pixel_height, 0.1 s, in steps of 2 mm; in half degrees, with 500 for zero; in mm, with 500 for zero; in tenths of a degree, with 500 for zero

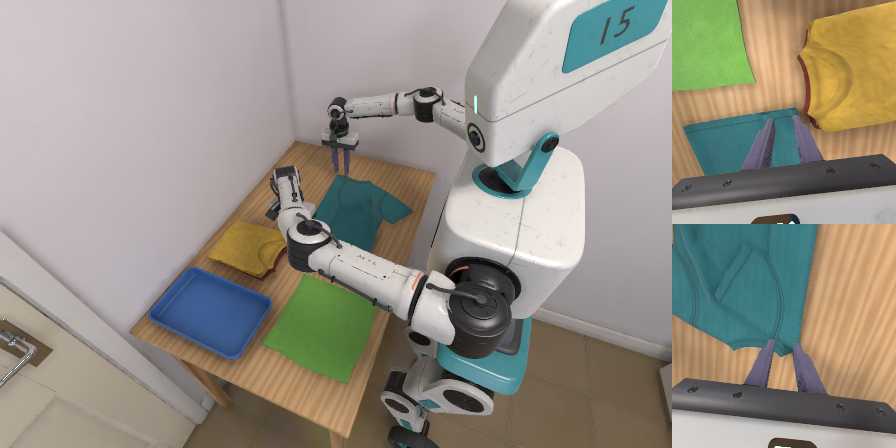R 13 823 1048, 4 100 -1, -92 5 38, 32. L -127 825 684, 4 100 -2, -92 4 38, 31. Base. Camera 1662, -1 74 68, 100 1 0

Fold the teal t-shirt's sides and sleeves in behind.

R342166427501500504503 L300238427501500503504
